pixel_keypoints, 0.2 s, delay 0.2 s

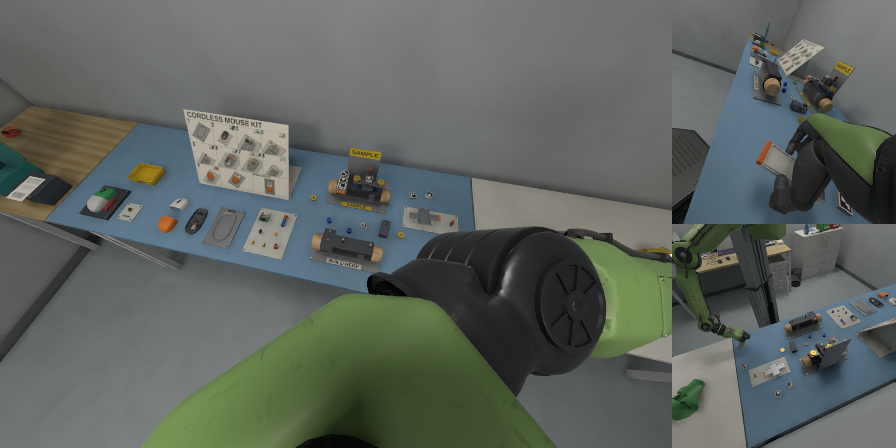R 420 180 749, -16 51 84, -76 -61 23, 19, tips 17 23 107, 17 69 108, 6 44 64, -10 42 56. Base. Camera 805, 0 -48 -88

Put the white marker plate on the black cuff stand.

R637524506614552505608547497t500507497i501492497m500500500r500499500 B500500500
